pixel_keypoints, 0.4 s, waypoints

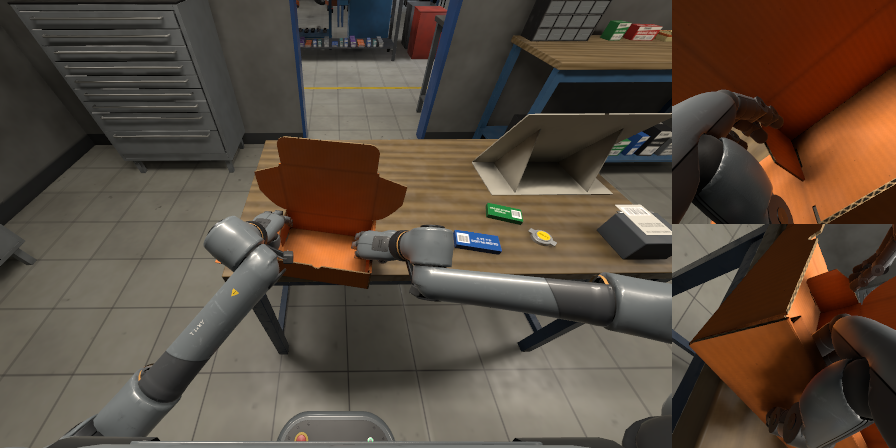R 93 82 672, 11 24 97, -97 -19 16, 9, tips 16 38 122, 25 63 124, 6 64 123, -14 65 120. L -144 53 645, -1 55 84, -13 83 -55, 96, tips 17 20 118, 30 -113 119, 6 -112 122, -19 -114 117. Base. Head 0 49. Camera 1393, 0 -66 -75

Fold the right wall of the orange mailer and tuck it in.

R533557521538551523530548521t501503500i500497499m500498499r500499500 L435494542437568518449512530t500500500i500500500m500518504r500499500
